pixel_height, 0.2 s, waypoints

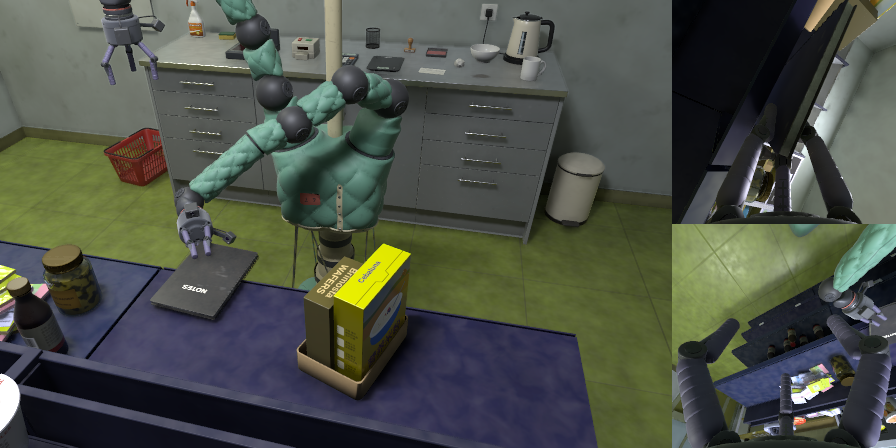R -510 421 1243, 0 100 0, 98 0 -18, 102. L -316 720 905, 34 1 -94, 81 -51 29, 21. Camera 743, -1 57 82, 100 1 0

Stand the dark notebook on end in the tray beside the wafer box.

R134077322500500500501 L205248047500508491479
